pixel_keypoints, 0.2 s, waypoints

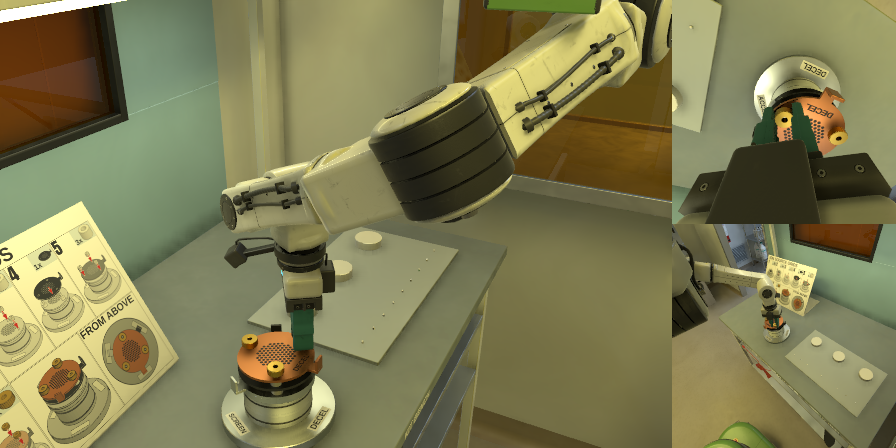R -49 161 930, 0 89 45, 14 45 -88, 21. Base. Camera 688, 0 -89 -45

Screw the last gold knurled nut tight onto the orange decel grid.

R464557499471650501459679496 B500501500
